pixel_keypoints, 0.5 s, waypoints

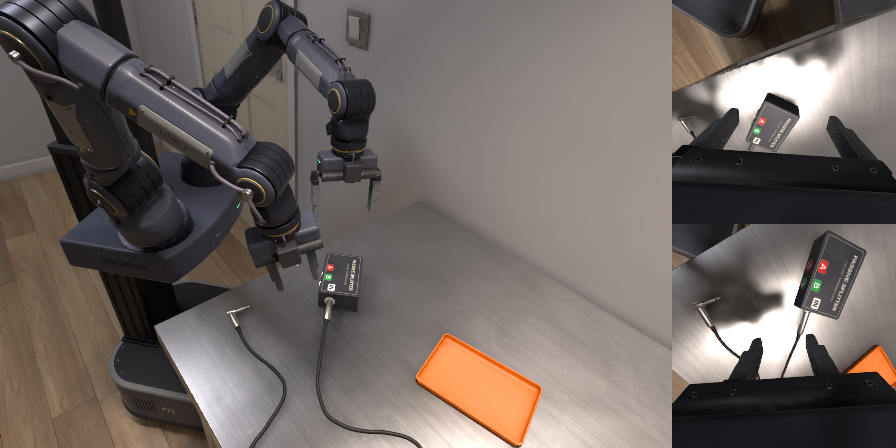R -68 92 695, 13 72 69, 95 -29 11, 53. L 17 -34 837, -5 86 51, 96 -10 26, 110. Camera 616, 6 -80 -60

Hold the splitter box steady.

R466539559467606564501603533 L514448500540532471479521521
